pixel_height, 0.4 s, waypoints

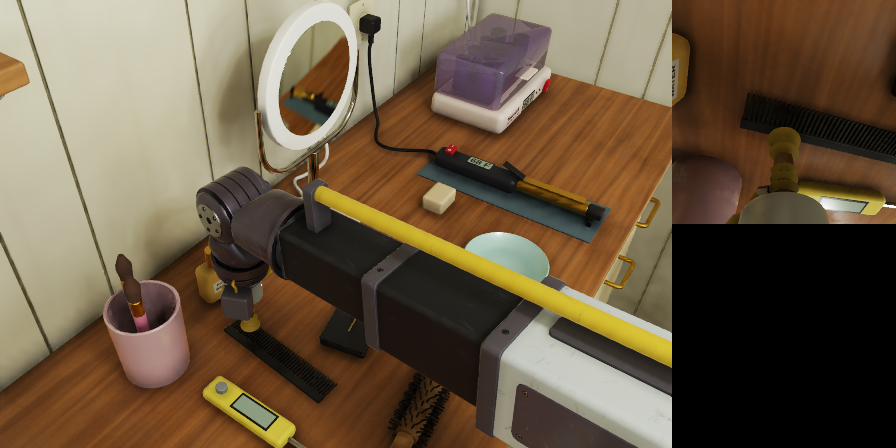R -108 627 543, 0 100 0, 98 0 -19, 40. Camera 653, 0 65 76, 100 0 0

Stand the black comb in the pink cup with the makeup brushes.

R251335003500500500500
